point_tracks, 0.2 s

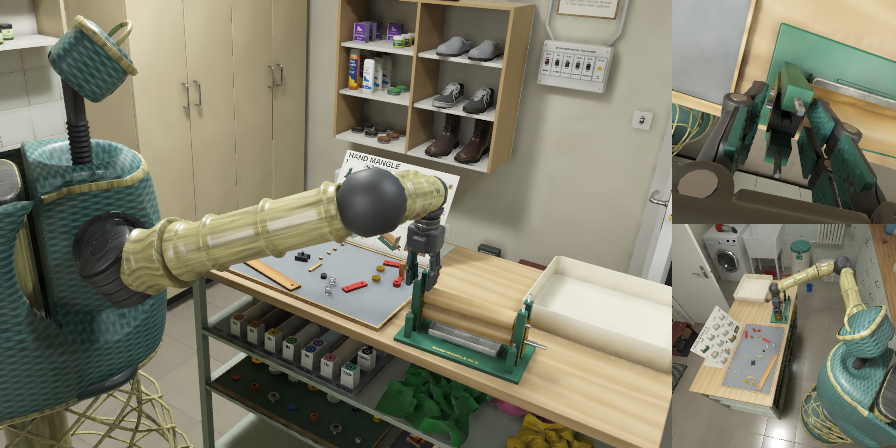R 218 138 1545, -3 91 41, 86 23 -45, 40. Base. Camera 908, 4 -91 -41
0: (425.3, 234.9, 1.495)
1: (410.3, 274.5, 1.559)
2: (432.4, 280.9, 1.532)
base: (0.000, 0.000, 0.000)

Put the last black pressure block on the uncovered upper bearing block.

0: (426.0, 224.9, 1.485)
1: (410.2, 265.0, 1.549)
2: (433.5, 271.6, 1.521)
